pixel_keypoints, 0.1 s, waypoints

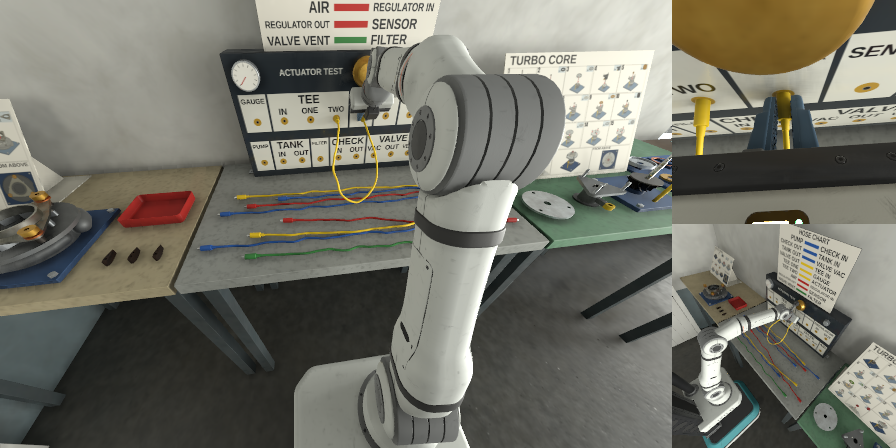R 84 -337 699, -10 -3 99, 99 -10 10, 12. Base. Camera 1278, 0 -72 -69

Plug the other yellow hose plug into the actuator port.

R536307499523338500529337499 B500500500
